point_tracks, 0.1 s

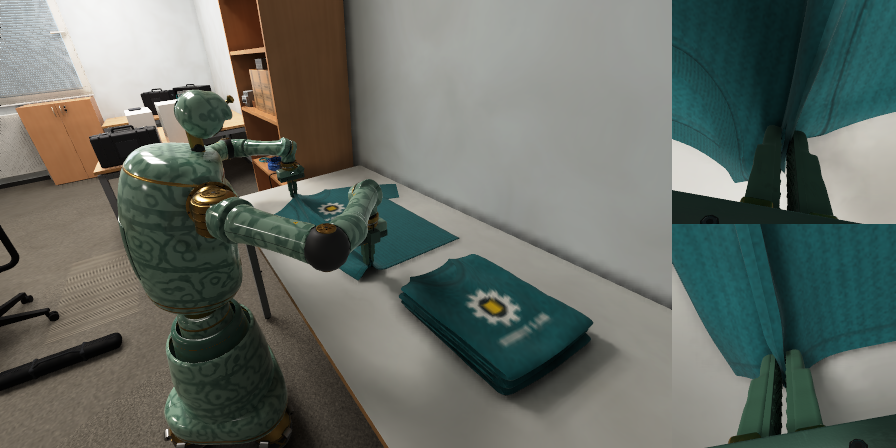R 97 105 988, 9 88 48, 87 -30 39, 6. L -190 -136 1480, 9 87 48, -88 29 -38, 7. Base. Camera 623, -9 -87 -48
0: (365.7, 223.0, 0.931)
1: (363.8, 259.4, 0.983)
2: (370.9, 256.5, 0.993)
10: (288.6, 167.5, 1.422)
11: (290.0, 193.7, 1.475)
12: (295.5, 192.1, 1.485)
base: (0.000, 0.000, 0.000)

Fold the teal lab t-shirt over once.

0: (368.2, 216.8, 0.926)
1: (365.5, 253.9, 0.977)
2: (373.3, 250.9, 0.988)
10: (289.5, 162.9, 1.417)
11: (290.8, 189.4, 1.469)
12: (296.4, 187.9, 1.480)
